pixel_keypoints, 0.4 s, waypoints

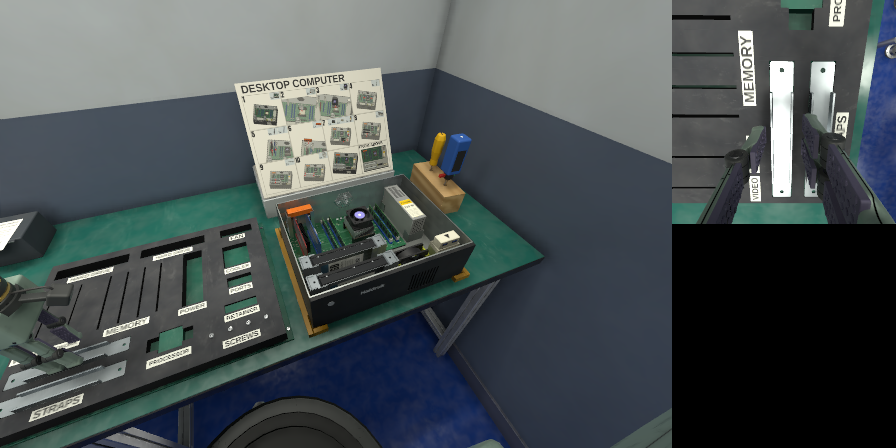R -459 210 449, 1 72 69, 36 64 -67, 36. Base. Camera 513, 0 -72 -69

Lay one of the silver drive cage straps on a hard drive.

R158641509226668507214715508 B500500500
